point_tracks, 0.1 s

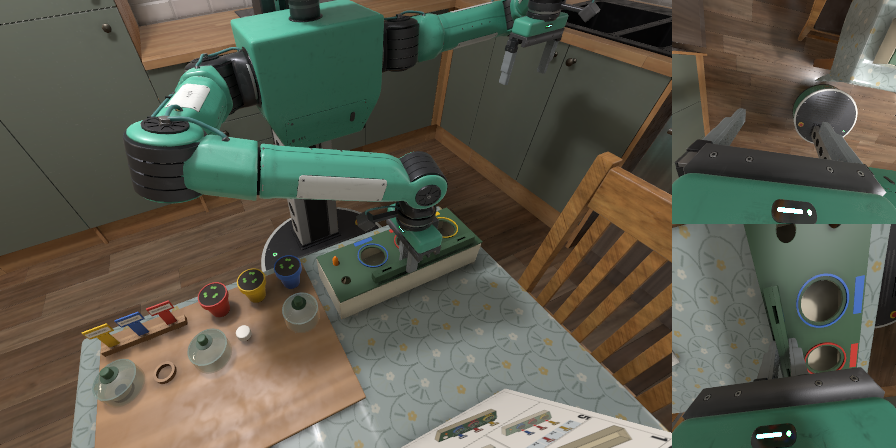R 147 79 689, 6 71 70, -40 -63 67, 15. L 454 -365 818, 7 70 71, -91 34 -25, 110. Camera 635, -6 -70 -71
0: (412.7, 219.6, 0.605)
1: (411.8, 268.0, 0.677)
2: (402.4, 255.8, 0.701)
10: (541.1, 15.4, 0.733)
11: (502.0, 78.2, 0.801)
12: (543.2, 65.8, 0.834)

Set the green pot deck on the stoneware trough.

0: (412.9, 219.4, 0.604)
1: (413.6, 270.2, 0.672)
2: (400.8, 253.5, 0.705)
10: (541.1, 15.4, 0.733)
11: (502.1, 78.2, 0.801)
12: (543.3, 65.8, 0.834)
